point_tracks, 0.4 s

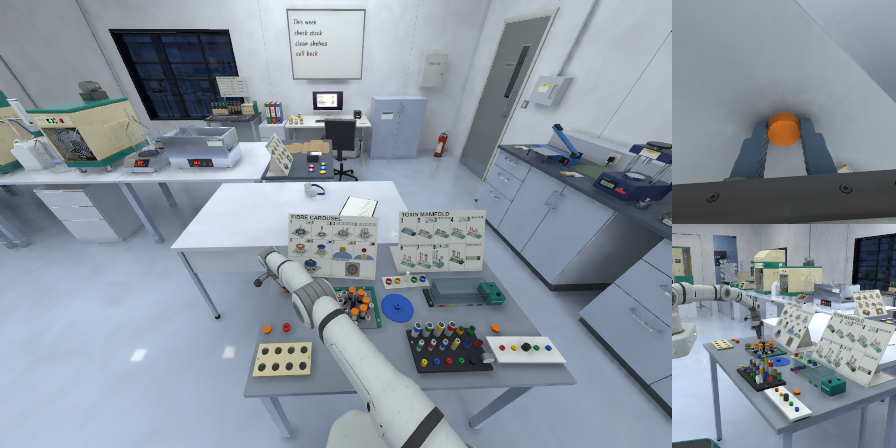R -227 290 1016, 12 71 69, -73 -41 55, 29. Base. Camera 857, 0 -80 -60
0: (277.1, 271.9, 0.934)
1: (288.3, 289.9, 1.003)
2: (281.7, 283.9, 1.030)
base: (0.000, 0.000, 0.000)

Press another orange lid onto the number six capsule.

0: (277.0, 269.7, 0.925)
1: (287.4, 287.1, 0.998)
2: (282.6, 282.7, 1.018)
